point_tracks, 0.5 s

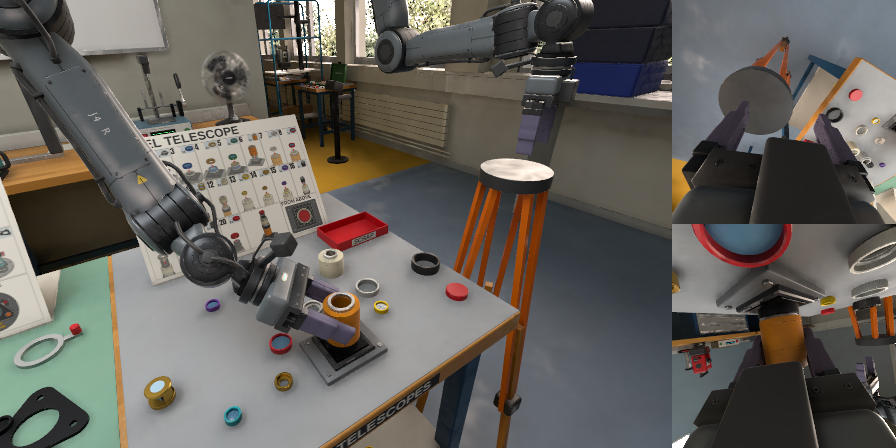R 12 139 502, 89 42 19, 4 -48 87, 54. L 391 -162 667, 4 88 48, -68 38 -63, 94. Base. Camera 1272, -4 -88 -48
0: (268.5, 285.1, 0.479)
1: (342.6, 335.5, 0.470)
2: (343.5, 299.4, 0.534)
10: (548.5, 74.9, 0.609)
11: (523.2, 147.7, 0.631)
12: (540.8, 134.7, 0.703)
base: (0.000, 0.000, 0.000)

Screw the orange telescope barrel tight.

0: (269.8, 282.4, 0.476)
1: (342.0, 340.0, 0.463)
2: (343.1, 296.3, 0.541)
10: (548.5, 74.8, 0.609)
11: (523.2, 147.6, 0.631)
12: (540.9, 134.6, 0.703)
